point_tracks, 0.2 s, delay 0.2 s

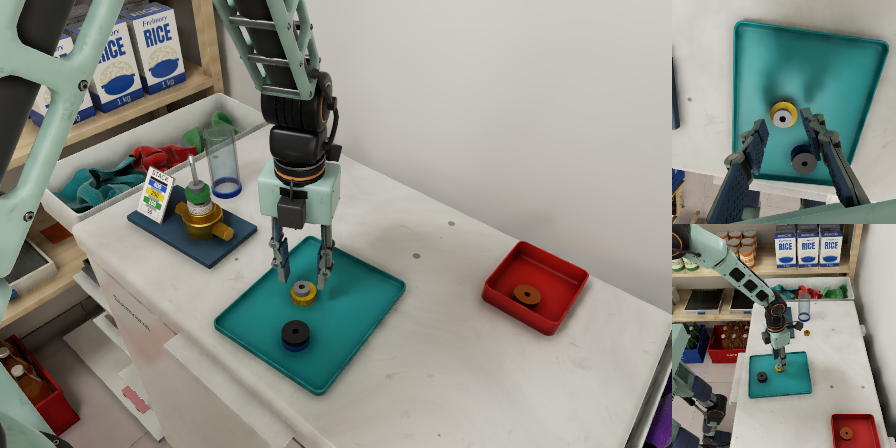R -49 70 741, -2 75 66, 98 16 -15, 46. Base. Camera 605, 3 -75 -66
0: (300.0, 207.8, 0.662)
1: (280.6, 266.3, 0.746)
2: (323.4, 273.9, 0.736)
base: (0.000, 0.000, 0.000)

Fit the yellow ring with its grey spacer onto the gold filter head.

0: (299.5, 208.9, 0.664)
1: (280.7, 267.0, 0.748)
2: (323.4, 274.5, 0.738)
